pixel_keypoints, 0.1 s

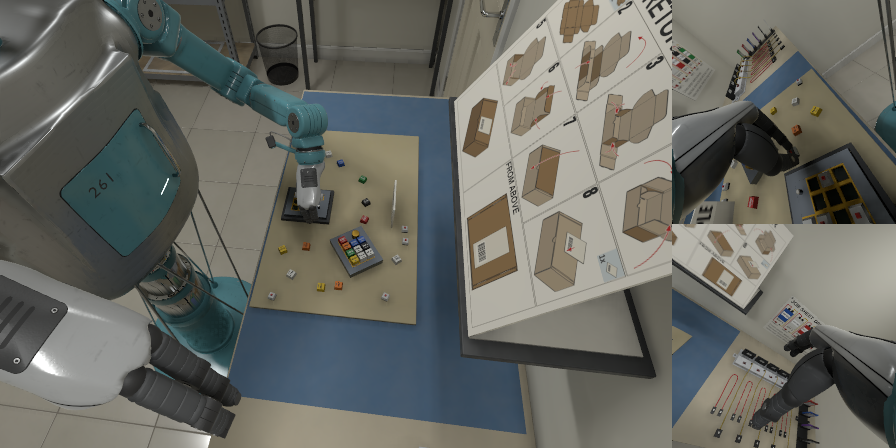R -132 107 281, 3 56 83, 95 25 -20, 96, tips 15 -12 123, 21 106 124, 4 106 125. L -61 -19 934, 4 56 83, -8 -82 56, 3, tips 15 -32 124, 16 -55 125, 7 -45 63. Base. Camera 818, -3 -56 -83

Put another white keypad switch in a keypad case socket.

R204630500 L468418525473465520472473525t501492498i501508497m500500500 B500500500
